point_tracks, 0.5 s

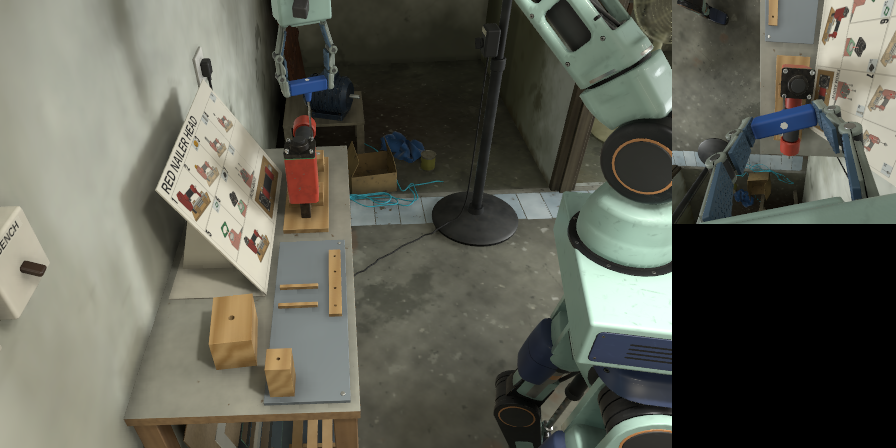R -56 -276 1057, 4 77 64, -94 24 -22, 75. Base. Camera 783, -4 -77 -64
0: (301.1, 18.1, 0.981)
1: (329.3, 76.2, 1.068)
2: (282.5, 85.0, 1.047)
base: (0.000, 0.000, 0.000)

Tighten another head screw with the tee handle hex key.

0: (300.1, 21.0, 0.984)
1: (319.9, 89.7, 1.036)
2: (291.8, 76.7, 1.086)
